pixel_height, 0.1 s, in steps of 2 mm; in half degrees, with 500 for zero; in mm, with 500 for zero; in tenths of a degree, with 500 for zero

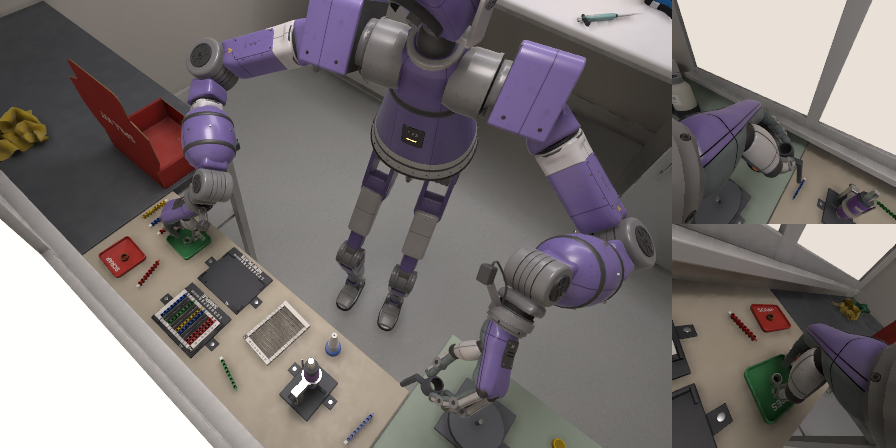R -345 902 551, -1 100 -4, -99 0 13, 16, tips 15 25 124, 15 69 125, 6 43 74, -10 40 66. L 180 659 145, -65 75 -7, -10 0 99, 20, tips 15 -29 124, 21 -65 125, 4 -64 125, -12 -60 122. Base. Camera 1737, 3 83 55, 100 -4 0

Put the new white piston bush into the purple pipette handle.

R184235415500500500499t500500500i500500500m500500500r500500500 L435383539500500500486t501490498i499506498m500503499r500500500
